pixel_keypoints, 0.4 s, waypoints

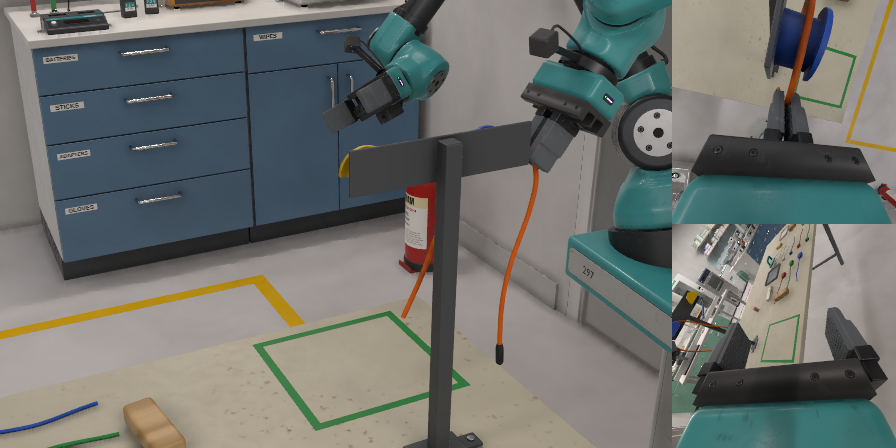R 23 -187 1473, -68 45 -59, -54 23 81, 94. L 230 -79 1021, -52 85 4, -49 -34 80, 5. Camera 686, -1 -92 -40

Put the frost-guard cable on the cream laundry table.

L752236492693371494705378497
